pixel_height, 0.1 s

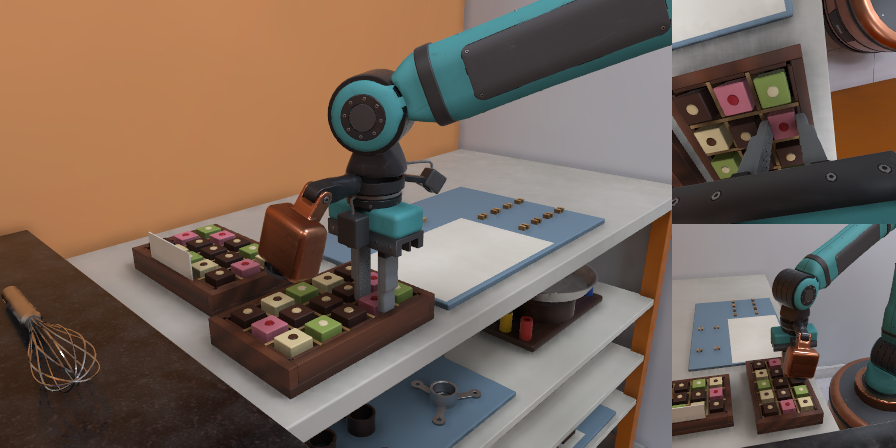R 38 322 635, 0 100 0, 68 0 -73, 29. Camera 371, -1 34 94, 100 3 0

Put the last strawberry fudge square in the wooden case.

R373295049500500500505
